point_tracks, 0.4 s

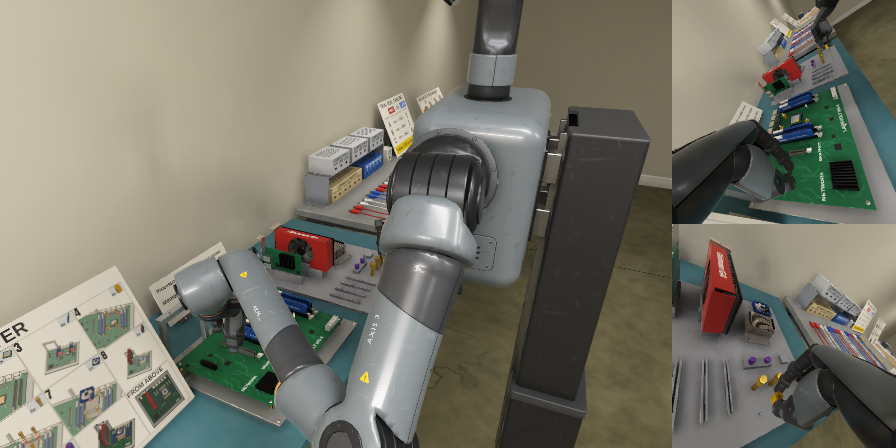R 140 89 1290, 0 90 43, -29 -41 87, 0, tips 16 35 123, 24 58 125, 6 45 64, -14 42 57. L -193 225 892, 0 90 43, 6 43 -90, 0, tips 17 -36 124, 24 -56 125, 6 -44 75, -13 -40 67. Base. Camera 702, 0 -90 -43
0: (388.0, 215.7, 1.239)
1: (387.3, 257.1, 1.282)
2: (384.5, 253.7, 1.299)
3: (0.016, 0.035, 0.123)
4: (0.024, 0.058, 0.125)
5: (0.006, 0.045, 0.064)
6: (-0.014, 0.042, 0.057)
10: (227.5, 288.1, 0.840)
11: (233.2, 344.8, 0.883)
12: (234.6, 337.9, 0.901)
13: (0.017, -0.036, 0.124)
14: (0.024, -0.056, 0.125)
15: (0.006, -0.044, 0.075)
16: (-0.013, -0.040, 0.067)
base: (0.000, 0.000, 0.000)

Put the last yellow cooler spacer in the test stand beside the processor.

0: (372.9, 216.9, 1.195)
1: (372.8, 259.7, 1.238)
2: (369.8, 256.1, 1.255)
3: (0.019, 0.043, 0.121)
4: (0.023, 0.050, 0.123)
6: (-0.013, 0.042, 0.057)
10: (227.3, 288.4, 0.840)
11: (233.0, 345.1, 0.883)
12: (234.5, 338.2, 0.901)
15: (0.006, -0.044, 0.076)
